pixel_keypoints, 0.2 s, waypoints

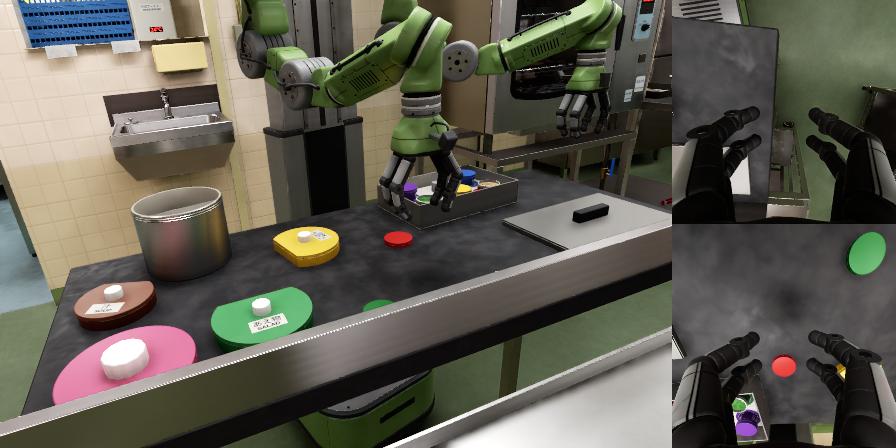R 143 -32 731, 8 92 39, -94 20 -28, 54, tips 18 -35 147, 18 36 147, -18 35 147, -18 -35 147. L 606 -234 1081, 8 92 39, 89 -23 38, 54, tips 19 35 147, 18 -35 146, -18 -35 146, -18 36 147. Base. Camera 376, -7 -92 -39

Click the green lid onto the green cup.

R573375436595481443551495436t500500500i500500500m500500500r500499500 L749282500753354501731362499m500500499r500500500 B499500500
